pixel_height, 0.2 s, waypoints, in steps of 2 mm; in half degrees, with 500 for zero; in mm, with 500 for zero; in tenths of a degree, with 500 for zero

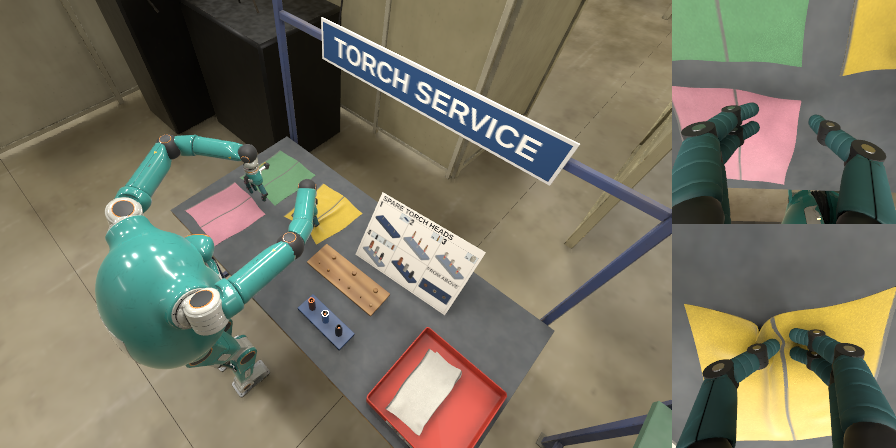R -116 1300 930, -2 100 1, -69 -2 72, 10, tips 0 -13 143, 12 14 145, -12 13 145. L -336 1209 1020, 0 100 0, 71 0 -71, 55, tips 0 37 146, 12 -35 147, -12 -35 147. Base. Camera 2166, 0 82 58, 100 0 0

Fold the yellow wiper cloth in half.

R309222432500500500490t500510496i500492497m500492497 L257193478500500500499t500500500i500500500m500500500 B500500500
